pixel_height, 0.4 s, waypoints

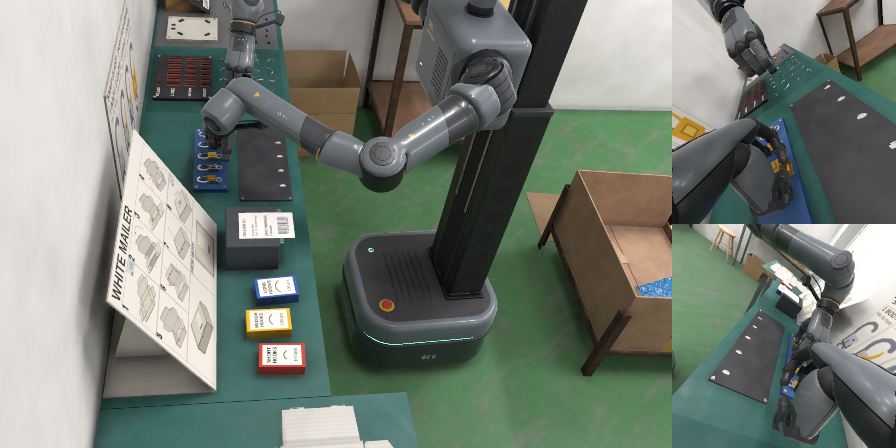R -136 939 1445, 0 100 1, -7 1 -100, 4, tips 17 32 107, 25 61 109, 6 44 75, -13 40 67. L -165 1002 1248, 0 100 -1, 28 -1 -96, 0, tips 17 -36 108, 25 -57 109, 6 -44 65, -13 -41 57. Camera 1040, 7 69 72, 99 -11 0

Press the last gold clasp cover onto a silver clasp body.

R244088101500500500499t500499500i500500500m500500500r500500499 L210163027500500501500t501494497i500506497m500500499r500500500
